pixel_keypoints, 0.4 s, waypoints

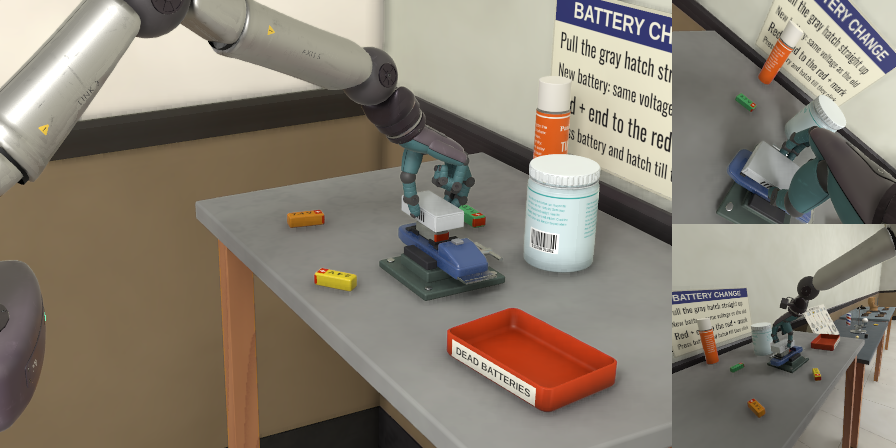R 139 -27 1591, 0 93 37, 90 -17 41, 41, tips 15 19 124, 23 76 125, 6 75 125, -10 42 56, -22 41 52. Base. Camera 1633, -1 -93 -37

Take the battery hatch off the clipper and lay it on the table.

R563341515549462517576454513t502529491i499483496m500484496r499502499l500501499
